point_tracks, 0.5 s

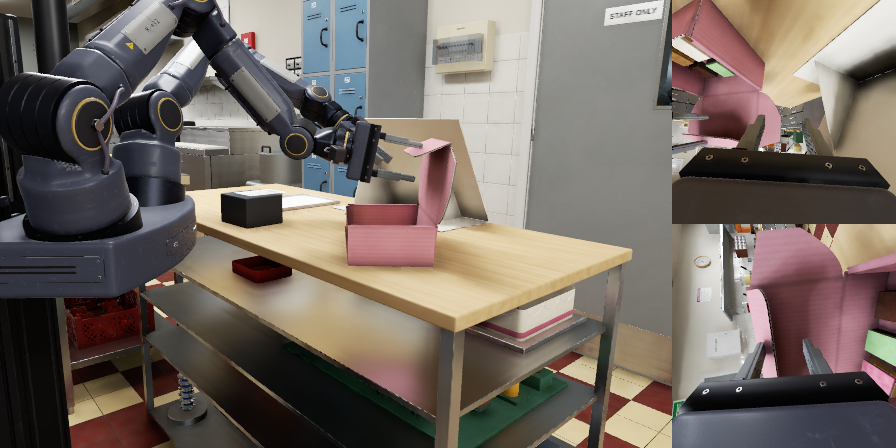R 148 -121 979, 98 20 0, -19 96 21, 54. L 111 -157 1216, 73 64 -24, 44 -18 88, 53. Base. Camera 1103, 1 -98 -20
0: (350.6, 148.2, 0.979)
1: (415.7, 141.7, 0.972)
2: (407.2, 179.1, 0.987)
10: (344.5, 127.6, 1.245)
11: (386.5, 156.7, 1.249)
12: (375.5, 158.5, 1.184)
base: (0.000, 0.000, 0.000)

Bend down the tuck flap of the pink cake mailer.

0: (319.0, 121.4, 0.944)
1: (386.6, 122.2, 0.933)
2: (374.0, 159.4, 0.959)
10: (344.5, 127.6, 1.245)
11: (386.4, 156.6, 1.249)
12: (375.4, 158.5, 1.184)
